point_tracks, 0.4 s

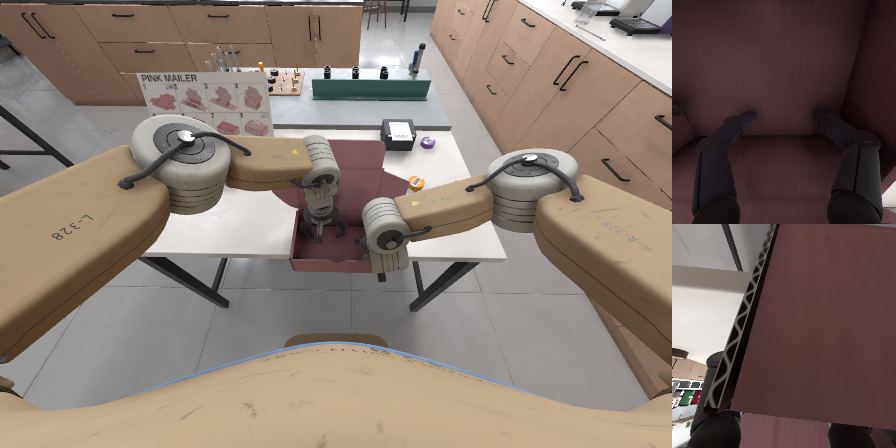R 112 44 655, 7 -5 100, -100 3 7, 23, tips 0 -18 144, 0 22 145. L -35 31 673, 1 49 87, -100 0 2, 66, tips 0 42 146, 0 -41 147. Base. Head 0 56. Camera 594, 0 -56 -83
0: (378.5, 244.0, 0.535)
1: (380.9, 237.8, 0.653)
2: (366.1, 238.2, 0.656)
3: (0.000, -0.018, 0.144)
4: (0.000, 0.022, 0.145)
10: (320.7, 212.2, 0.568)
11: (309.3, 233.3, 0.674)
12: (337.7, 233.4, 0.672)
13: (0.000, 0.042, 0.146)
14: (0.000, -0.041, 0.147)
base: (0.000, 0.000, 0.000)
head: (0.002, 0.976)

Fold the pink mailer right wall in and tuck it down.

0: (380.7, 244.2, 0.538)
1: (380.6, 238.3, 0.657)
2: (371.0, 238.6, 0.659)
3: (0.000, -0.009, 0.140)
4: (0.000, -0.001, 0.137)
10: (321.1, 214.0, 0.573)
11: (310.6, 234.6, 0.678)
12: (336.1, 234.8, 0.678)
13: (0.000, 0.035, 0.145)
14: (0.000, -0.033, 0.146)
head: (0.002, 0.975)
